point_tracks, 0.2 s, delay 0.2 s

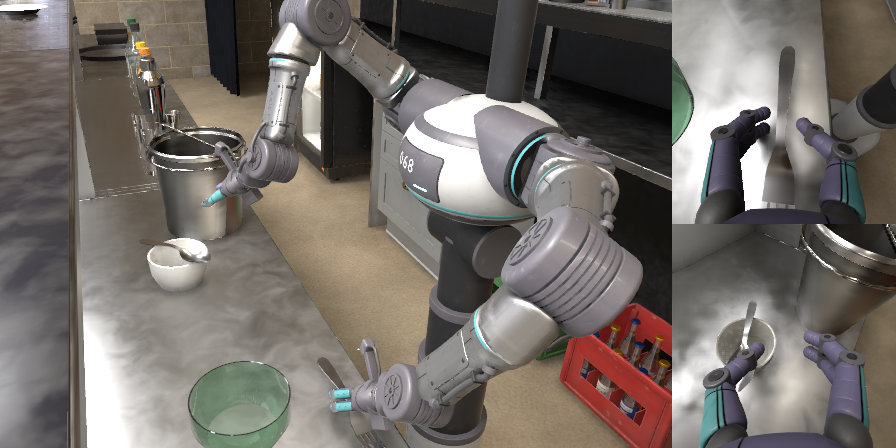R -209 -48 958, -65 27 71, 51 -53 68, 32, tips 0 -22 96, 8 21 97, -8 21 97. L 18 232 744, -41 28 87, 90 -2 43, 21, tips 0 16 96, 8 -16 97, -8 -16 97. Camera 1421, 1 -89 -46
0: (252.2, 171.8, 0.873)
1: (204.1, 202.9, 0.940)
2: (223.9, 187.9, 0.975)
3: (0.000, -0.022, 0.096)
4: (0.008, 0.021, 0.097)
5: (-0.008, 0.021, 0.097)
10: (393.1, 395.0, 0.640)
11: (361.6, 393.8, 0.753)
12: (334.4, 398.4, 0.735)
13: (0.000, 0.016, 0.096)
14: (0.008, -0.016, 0.097)
15: (-0.008, -0.016, 0.097)

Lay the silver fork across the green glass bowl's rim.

0: (251.9, 172.0, 0.873)
1: (203.8, 203.1, 0.940)
2: (223.6, 188.1, 0.975)
3: (0.000, -0.022, 0.095)
4: (0.008, 0.021, 0.096)
10: (392.8, 393.8, 0.639)
11: (358.6, 393.4, 0.751)
12: (336.9, 397.1, 0.736)
13: (0.000, 0.013, 0.096)
14: (0.008, -0.011, 0.097)
15: (-0.008, -0.012, 0.097)
